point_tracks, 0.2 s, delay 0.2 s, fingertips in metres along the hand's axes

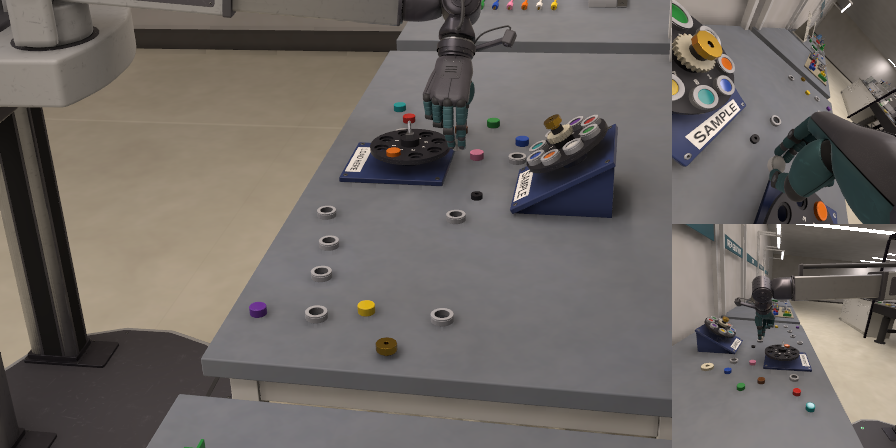R 209 -148 1915, 6 89 45, -30 44 -85, 17, tips 15 30 122, 23 63 123, 6 62 123, -8 30 72, -18 31 64. Base. Camera 831, -7 -89 -45
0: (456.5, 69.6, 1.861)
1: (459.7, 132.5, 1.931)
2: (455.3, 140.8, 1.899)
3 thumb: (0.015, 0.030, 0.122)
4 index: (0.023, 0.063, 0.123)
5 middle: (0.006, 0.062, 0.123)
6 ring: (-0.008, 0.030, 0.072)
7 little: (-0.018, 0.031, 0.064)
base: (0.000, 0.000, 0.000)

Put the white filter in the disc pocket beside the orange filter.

0: (416.7, 68.5, 1.888)
1: (420.1, 132.2, 1.951)
2: (417.1, 137.1, 1.932)
3 thumb: (0.016, 0.036, 0.121)
4 index: (0.023, 0.060, 0.122)
5 middle: (0.006, 0.060, 0.122)
6 ring: (-0.009, 0.030, 0.070)
7 little: (-0.017, 0.031, 0.064)
